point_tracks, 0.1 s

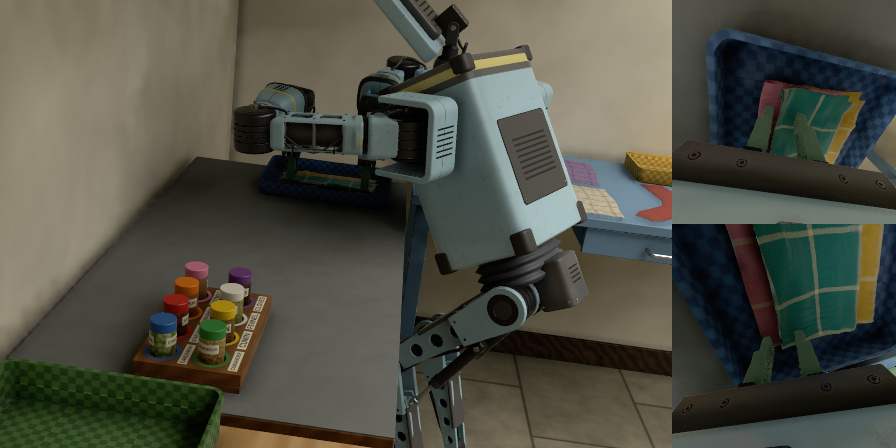R 77 -111 2222, -8 85 52, 11 -51 85, 28. L -117 -139 2235, -9 85 52, 13 -51 85, 28. Base. Camera 720, 11 -93 -35
0: (368.7, 140.5, 2.159)
1: (363.3, 185.5, 2.201)
2: (364.7, 177.0, 2.242)
10: (294.3, 130.5, 2.172)
11: (292.8, 167.0, 2.255)
12: (289.7, 175.2, 2.214)
base: (0.000, 0.000, 0.000)

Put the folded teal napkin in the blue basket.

0: (368.4, 138.0, 2.166)
1: (362.9, 184.7, 2.188)
2: (364.2, 178.0, 2.238)
10: (295.0, 127.8, 2.179)
11: (292.4, 167.8, 2.250)
12: (289.1, 174.2, 2.201)
